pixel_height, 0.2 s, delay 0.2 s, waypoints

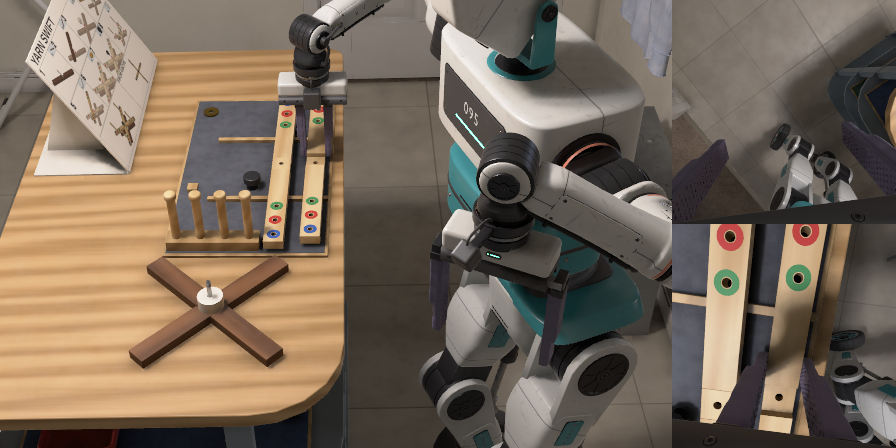R -75 1255 1711, 0 100 0, 100 0 -3, 36. L 165 966 920, 0 100 0, -89 0 46, 128. Base. Camera 1287, -2 65 76, 100 3 0

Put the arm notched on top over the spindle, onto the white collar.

R315143043500500500489 L492334321 B500500500
